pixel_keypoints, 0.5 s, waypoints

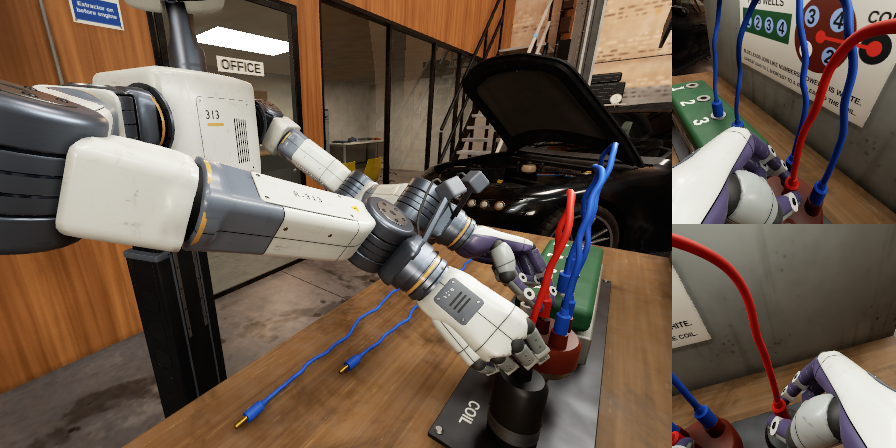R 224 147 372, 68 59 43, 32 28 -90, 1, tips 17 36 124, 16 59 126, 7 46 63, -10 43 56, -22 42 51. L 297 113 458, 33 87 -37, -91 19 -36, 1, tips 18 -36 124, 17 -60 125, 7 -45 63, -10 -43 56, -22 -42 51. Base. Camera 1202, -3 -95 -30

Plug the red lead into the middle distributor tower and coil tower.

R636636521678700514690714526t501530486i506469485m500499500r500499500l501500500 L658528511696639516703633512t501474488i503527486m500500501r500500500l501501501 B500500500
